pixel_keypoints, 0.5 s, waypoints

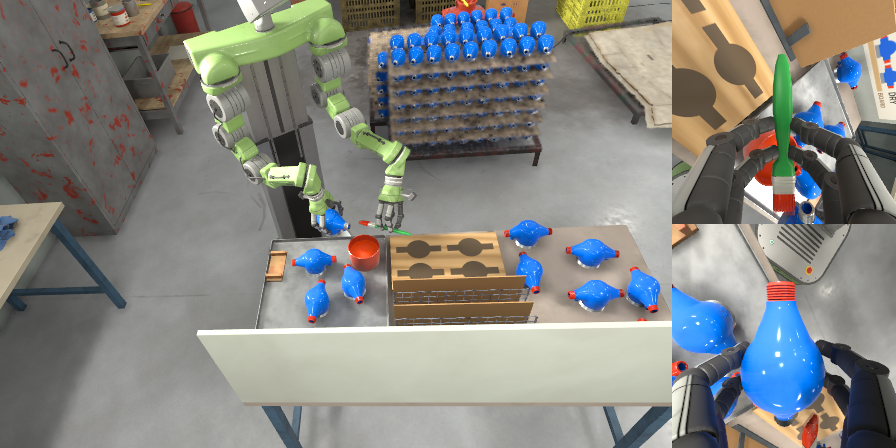R -19 -11 1712, 32 59 75, 49 -78 40, 69, tips 19 -43 146, 18 42 146, -18 42 146, -18 -44 146. L 183 13 1615, -8 97 21, -62 12 -78, 12, tips 18 12 146, 18 -16 146, -18 -11 146, -18 10 145. Base. Camera 1396, -12 -68 -73

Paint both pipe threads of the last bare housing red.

R482463499488505501498482498t500534491i504448479m504448480r504554480 L552451505547502509549501503t500468480i500545469m500543468r500458469 B501500500
